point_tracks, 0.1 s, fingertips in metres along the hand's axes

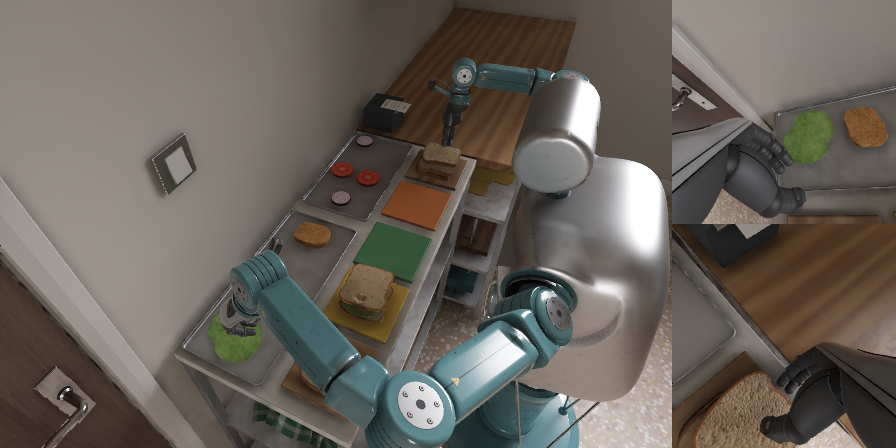R 343 -250 1367, -23 97 3, 28 4 96, 42, tips 15 19 124, 21 75 125, 5 76 125. L -143 191 832, 35 49 80, 93 -25 -26, 30, tips 15 -24 124, 21 -69 125, 4 -69 126. Base. Camera 864, -4 -70 -71
0: (452.6, 106.5, 1.364)
1: (443.3, 141.7, 1.337)
2: (444.0, 145.8, 1.397)
3 thumb: (0.015, 0.019, 0.124)
4 index: (0.021, 0.075, 0.125)
5 middle: (0.005, 0.076, 0.125)
10: (225.8, 300.6, 0.737)
11: (272.2, 319.8, 0.826)
12: (249.0, 325.0, 0.839)
13 thumb: (0.015, -0.024, 0.124)
14 index: (0.021, -0.069, 0.125)
15 middle: (0.004, -0.069, 0.126)
base: (0.000, 0.000, 0.000)

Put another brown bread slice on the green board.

0: (451.9, 108.7, 1.357)
1: (442.4, 144.1, 1.330)
2: (443.2, 148.2, 1.390)
3 thumb: (0.015, 0.018, 0.124)
5 middle: (0.005, 0.075, 0.125)
10: (225.8, 300.6, 0.737)
11: (272.3, 319.9, 0.826)
12: (248.9, 325.0, 0.839)
14 index: (0.021, -0.070, 0.125)
15 middle: (0.004, -0.069, 0.125)
